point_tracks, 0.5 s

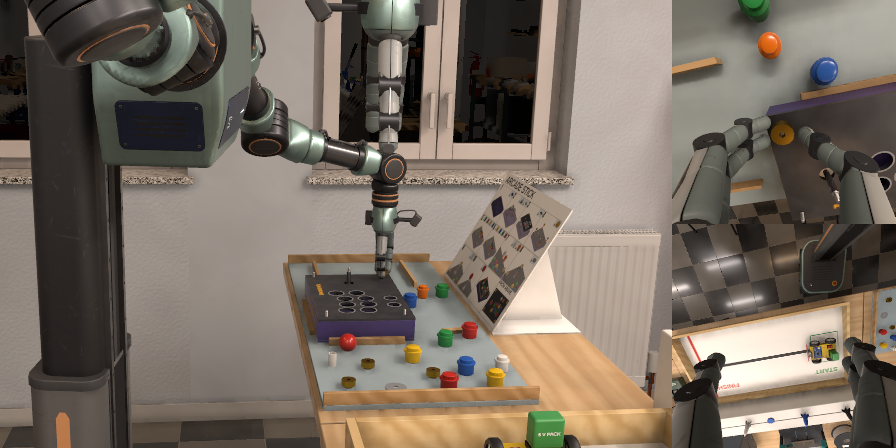R 50 -98 908, -3 97 23, 2 -23 97, 126, tips 0 -75 146, 12 74 147, -12 74 147. L 105 101 2039, -3 97 23, -13 23 -96, 30, tips 0 24 145, 12 -23 146, -12 -23 146. Base. Camera 649, 2 -97 -23
0: (389.7, 3.6, 0.880)
1: (387.4, 136.1, 0.837)
2: (382.7, 117.6, 0.979)
3: (0.000, -0.075, 0.146)
4: (0.012, 0.074, 0.147)
5: (-0.012, 0.074, 0.147)
10: (383.3, 216.1, 2.011)
11: (380.4, 270.8, 2.015)
12: (382.2, 264.8, 2.063)
13: (0.000, 0.024, 0.145)
14: (0.012, -0.023, 0.146)
15: (-0.012, -0.023, 0.146)
base: (0.000, 0.000, 0.000)

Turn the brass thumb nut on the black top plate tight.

0: (389.8, 3.5, 0.881)
1: (387.6, 136.0, 0.837)
2: (382.9, 117.6, 0.979)
10: (384.4, 216.1, 2.011)
11: (392.2, 269.5, 2.027)
12: (372.7, 265.9, 2.051)
15: (-0.012, -0.022, 0.146)
